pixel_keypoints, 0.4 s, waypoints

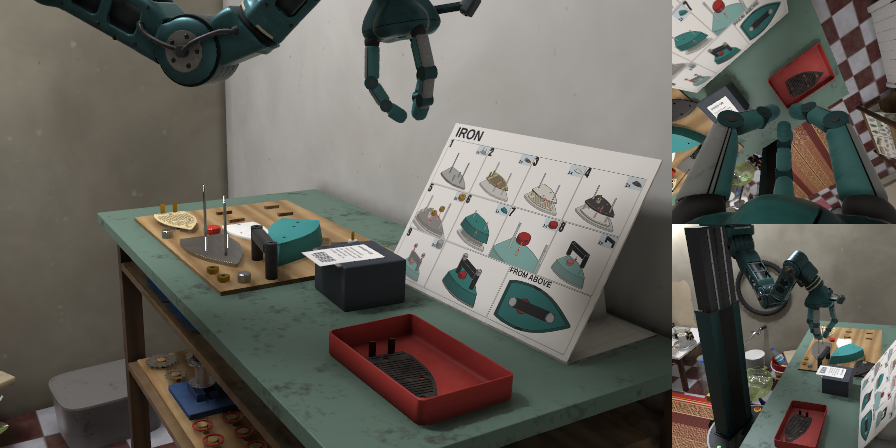R 99 -150 969, 15 98 13, -56 20 -80, 14, tips 0 -15 152, 13 8 152, -13 8 153. Base. Camera 440, 1 -96 -26

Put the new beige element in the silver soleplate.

R554197641568315648557320647t500500500i500500500m500500500 B500500500
